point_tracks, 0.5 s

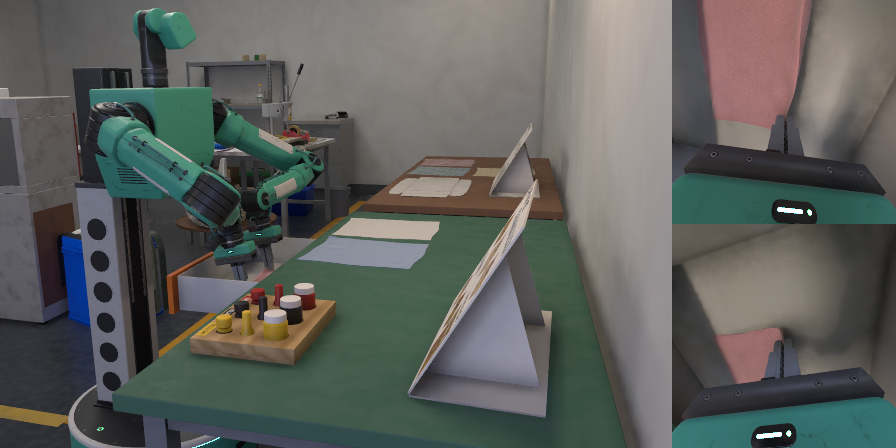R -260 174 1764, 21 96 16, -93 15 32, 2. L -207 130 1948, 19 97 15, -93 14 33, 2. Base. Camera 1250, -2 -98 -22
0: (232.2, 244.0, 1.745)
1: (245.9, 284.5, 1.761)
2: (238.8, 285.5, 1.768)
10: (260.0, 227.5, 1.930)
11: (265.0, 265.5, 1.952)
12: (271.5, 264.6, 1.944)
base: (0.000, 0.000, 0.000)

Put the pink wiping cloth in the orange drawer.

0: (228.8, 245.9, 1.750)
1: (243.0, 286.2, 1.765)
2: (235.6, 287.3, 1.772)
10: (256.7, 229.2, 1.935)
11: (262.0, 267.0, 1.956)
12: (268.7, 266.1, 1.948)
